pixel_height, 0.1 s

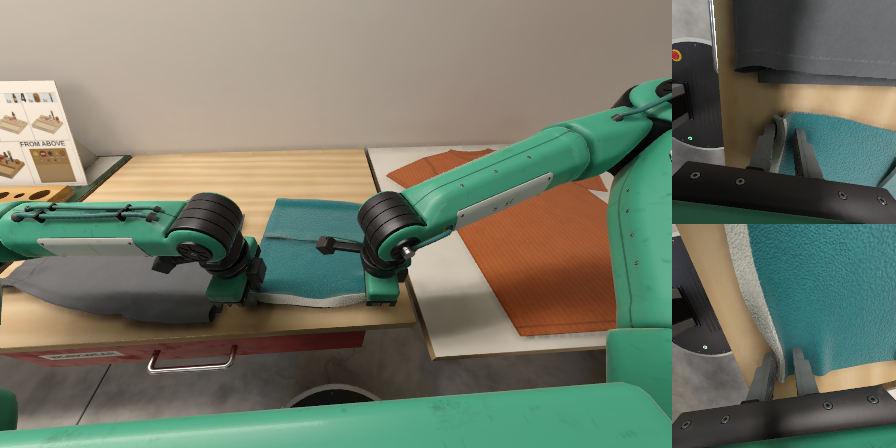R 73 422 218, 0 100 5, 2 -5 100, 21. L -169 423 218, 0 100 6, 3 -6 100, 22. Base. Camera 587, 0 71 70, 100 0 0

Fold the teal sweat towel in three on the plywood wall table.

R371292162499500500497 L252292161499500500497 B500500500
